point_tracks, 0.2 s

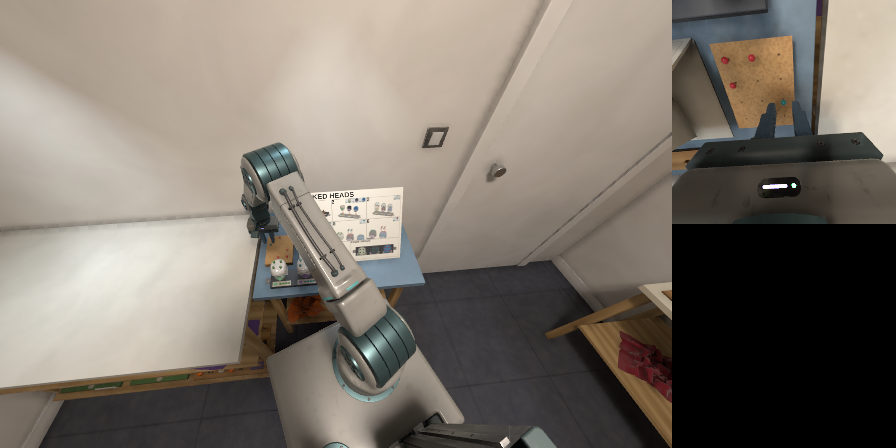R -280 68 936, -1 66 75, -100 7 -7, 22. Camera 816, 0 -66 -75
0: (261.0, 219.9, 0.846)
1: (273.1, 238.8, 0.938)
2: (262.8, 239.5, 0.935)

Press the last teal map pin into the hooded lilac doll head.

0: (261.3, 220.4, 0.849)
1: (273.3, 239.2, 0.940)
2: (263.1, 240.0, 0.937)
